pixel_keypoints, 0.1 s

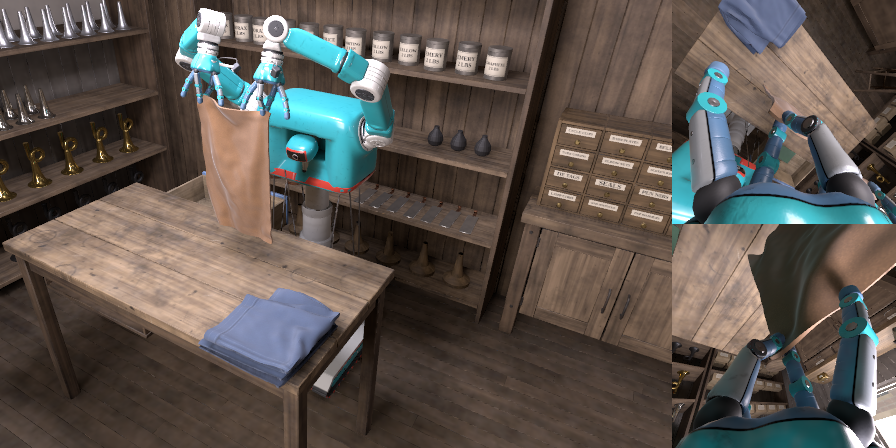R -398 -373 1466, -19 95 25, -48 13 -87, 0, tips 0 -8 126, 76 0 122, 0 5 127, -75 0 122. L -197 -312 1365, -18 95 25, -48 13 -87, 0, tips 0 5 125, 75 0 122, 0 -3 127, -75 0 122. Base. Camera 1774, 3 -86 -50

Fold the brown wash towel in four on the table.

R368256495366319498360318493t500533475i500500500m500455461r500500500 L432272496423338496427339496t500471476i500500500m500544461r500500500
